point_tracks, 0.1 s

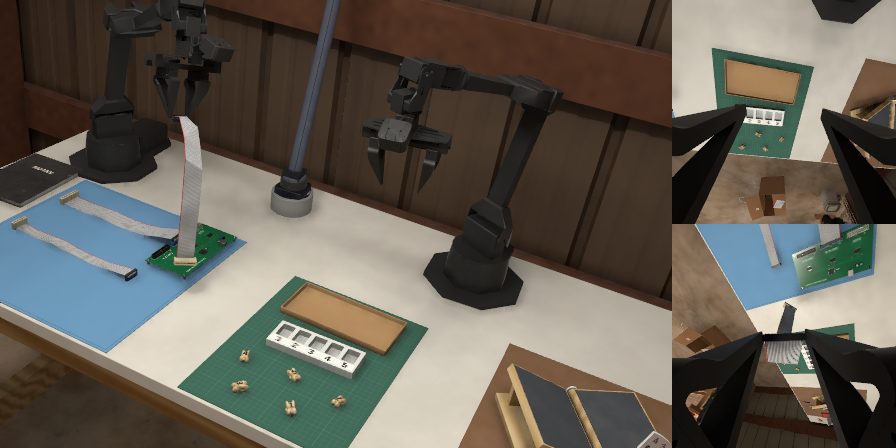R -288 -206 1386, -11 98 18, 64 -7 76, 37. L 113 -73 1326, -9 88 48, 94 24 -26, 66. Camera 1692, 12 -86 -50
0: (184.1, 44.7, 1.365)
1: (166.5, 110.3, 1.365)
2: (191.1, 111.8, 1.408)
10: (408.4, 117.8, 1.269)
11: (422.8, 187.3, 1.315)
12: (376.1, 176.5, 1.338)

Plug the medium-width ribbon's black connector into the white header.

0: (179.0, 41.3, 1.364)
1: (163.2, 107.4, 1.376)
2: (187.9, 107.7, 1.411)
10: (408.2, 117.8, 1.269)
11: (422.6, 187.3, 1.315)
12: (375.9, 176.5, 1.337)
